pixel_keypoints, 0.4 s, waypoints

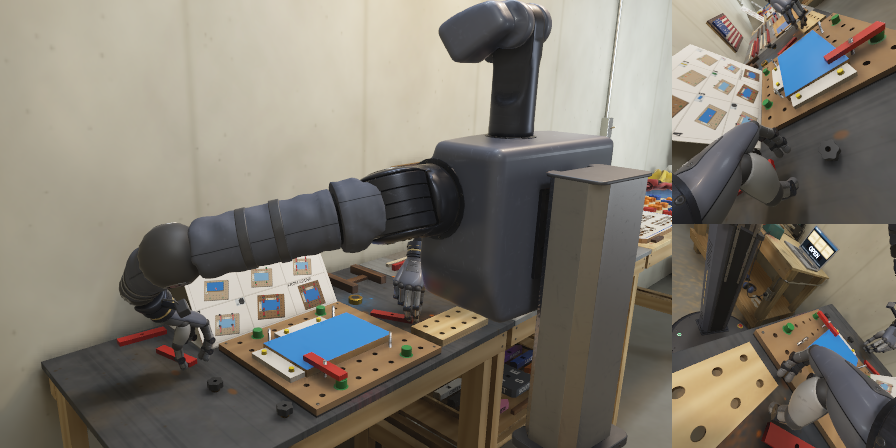R 201 224 1440, 0 96 27, -40 24 -88, 38, tips 15 20 124, 24 73 125, 6 73 125, -10 40 66, -21 39 59. L -302 287 1212, 0 96 26, -59 21 -78, 37, tips 14 -21 124, 24 -73 125, 7 -73 125, -10 -40 66, -21 -39 60. Base. Camera 628, 0 -96 -26

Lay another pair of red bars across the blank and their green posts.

R580564500581625498575636502t500500500i500500500m500500500r500500500l500500500 L354622500347708498369691502t500500500i500500500m500500500r500499499l500500500 B520500500
